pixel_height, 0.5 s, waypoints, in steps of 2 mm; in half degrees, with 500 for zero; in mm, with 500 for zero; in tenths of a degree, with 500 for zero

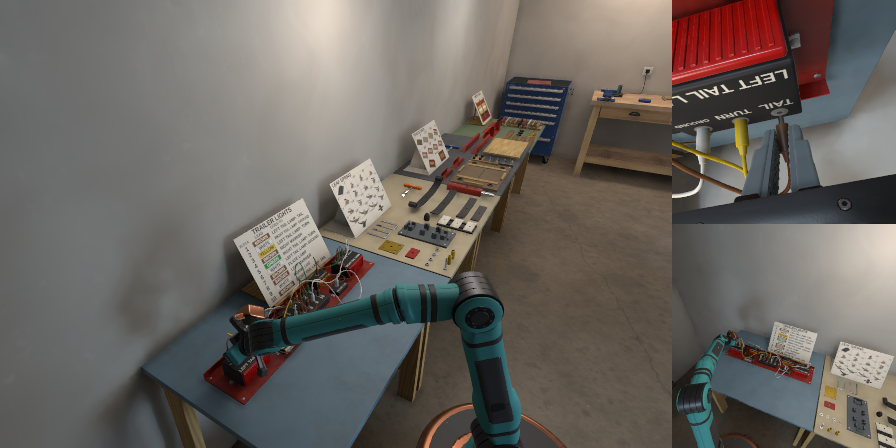R -337 939 853, -61 69 39, -54 0 -84, 10. Base. Camera 1859, -1 49 87, 100 1 0

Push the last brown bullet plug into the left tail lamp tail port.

R230355453500499500490 B500500500
